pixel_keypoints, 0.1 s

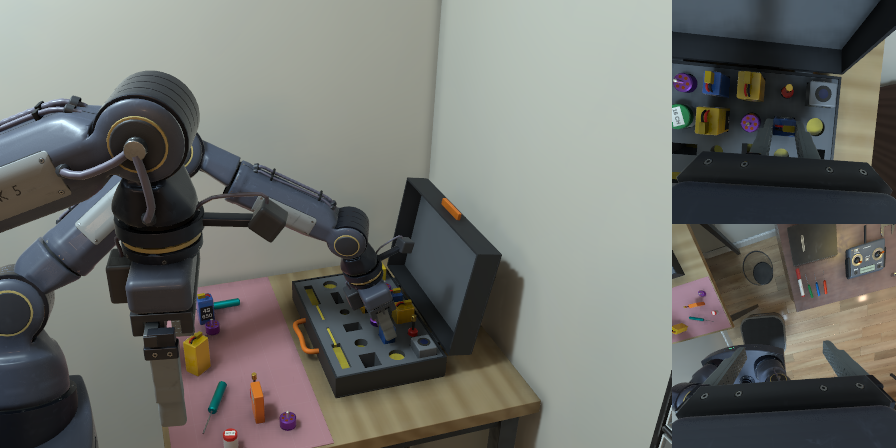R -140 124 641, -1 88 48, 12 47 -87, 110. L 91 189 1332, 32 78 53, 29 45 -84, 30. Base. Camera 1669, 0 -88 -47

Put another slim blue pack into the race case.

R328532500347642500336784500 L529581501554668497543640504
